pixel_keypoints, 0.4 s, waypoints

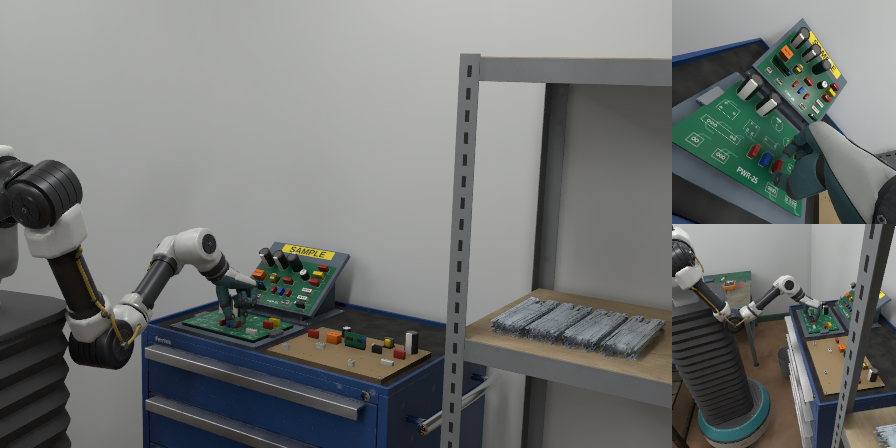R -225 221 1933, 13 98 12, 59 -18 79, 5, tips 15 33 124, 16 62 126, 7 44 65, -10 42 59, -21 41 53. Base. Camera 590, 3 -98 -18

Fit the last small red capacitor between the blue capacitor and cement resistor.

R394568500399645502405642499t501506498i501493498m500500500r500500500l501500500 B500500500
